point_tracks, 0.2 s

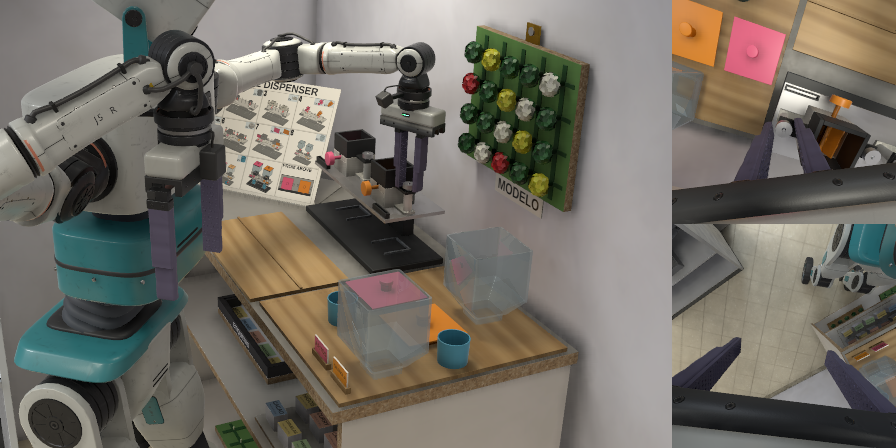R -181 51 1186, -2 92 40, 27 -38 88, 128. L 151 -85 1965, -2 91 40, -77 -27 58, 32. Base. Camera 908, 2 -92 -40
0: (185.9, 173.5, 1.138)
1: (164.7, 290.0, 1.120)
2: (212.9, 239.9, 1.251)
10: (411.1, 126.5, 1.916)
11: (397.8, 178.8, 1.980)
12: (418.4, 185.1, 1.950)
base: (0.000, 0.000, 0.000)

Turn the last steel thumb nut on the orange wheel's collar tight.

0: (185.9, 173.5, 1.137)
1: (164.8, 289.9, 1.120)
2: (212.9, 239.8, 1.251)
10: (411.3, 126.2, 1.916)
11: (395.7, 180.4, 1.970)
12: (420.6, 183.1, 1.959)
